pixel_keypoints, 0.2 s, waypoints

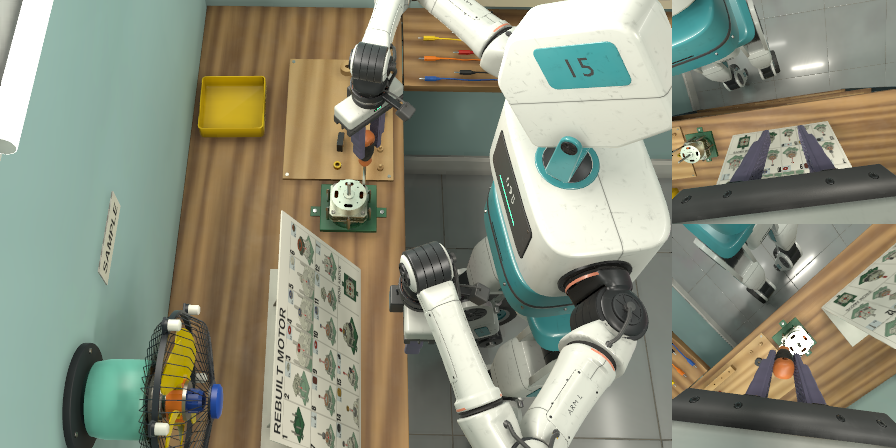R 62 -155 1610, 1 46 89, -77 57 -28, 31. L 127 179 1366, 0 46 89, -2 89 -46, 51. Base. Camera 1578, -1 -46 -89

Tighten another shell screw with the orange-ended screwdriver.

R529330500539387494518381506 L580618500 B499500500
